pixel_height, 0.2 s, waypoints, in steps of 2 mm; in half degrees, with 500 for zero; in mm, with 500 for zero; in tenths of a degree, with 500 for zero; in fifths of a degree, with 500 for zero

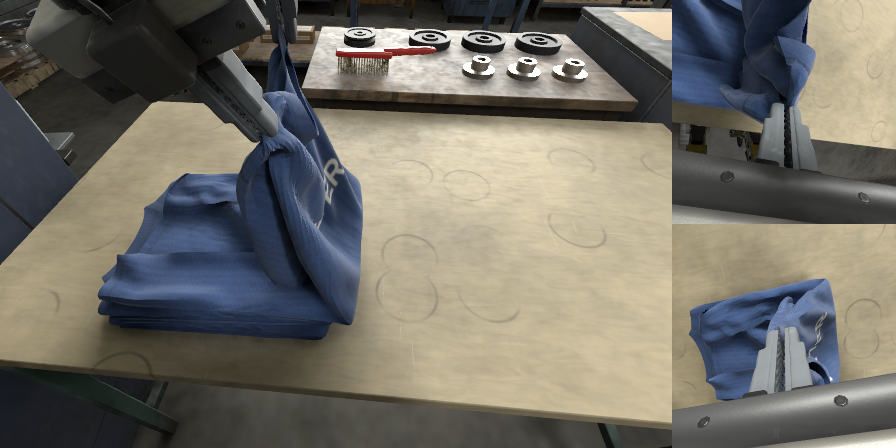R -57 121 393, 0 97 26, 100 1 -4, 4. L -63 136 229, 36 88 31, 93 -37 -3, 3. Base. Head 0 49. Camera 1255, 0 75 66, 100 0 0

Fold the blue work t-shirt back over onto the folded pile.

R298027567500504500498 L270119559500504500498 B500500517
